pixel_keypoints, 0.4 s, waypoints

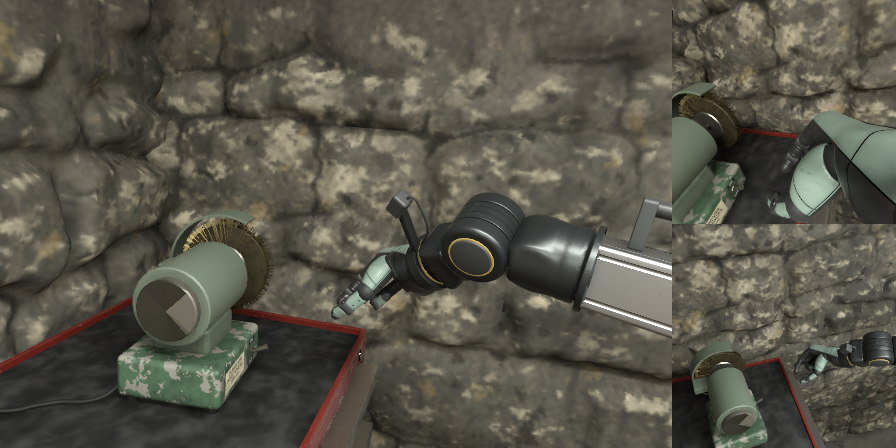R 9 107 676, -74 63 25, 16 -20 97, 14, tips 15 26 123, 15 67 124, 6 43 73, -10 41 65. Camera 1344, 7 -97 -21

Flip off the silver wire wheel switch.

R568544504495630498499614508t500495501i499505501m499500502r500499502
